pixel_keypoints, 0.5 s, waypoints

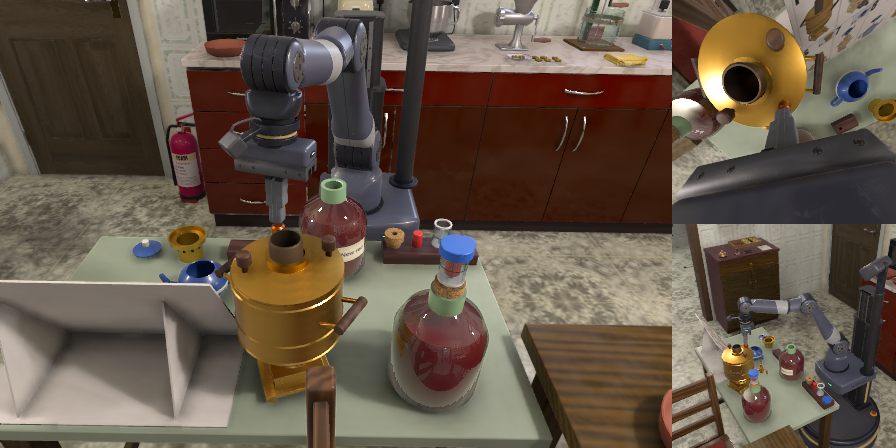R -91 -16 707, -4 87 50, -96 -17 23, 0. Base. Camera 672, 1 -83 -56

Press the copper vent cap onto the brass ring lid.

R440383510 B500500500
